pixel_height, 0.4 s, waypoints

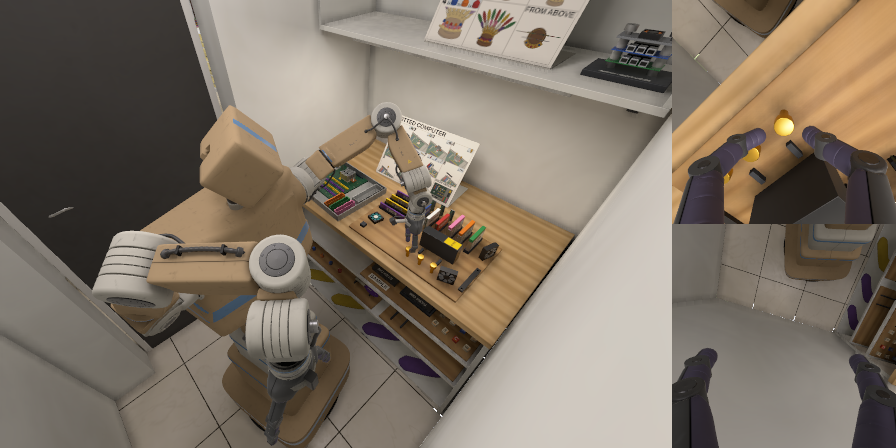R -74 574 172, 0 100 0, 54 0 84, 126, tips 0 -74 146, 0 74 147. L 254 874 772, 1 100 0, -7 0 100, 35, tips 0 26 146, 0 -26 147. Base. Camera 953, -2 70 71, 100 3 0

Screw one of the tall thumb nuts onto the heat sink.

R300392380500500500500 L408247057500499501501t500500500i500499500
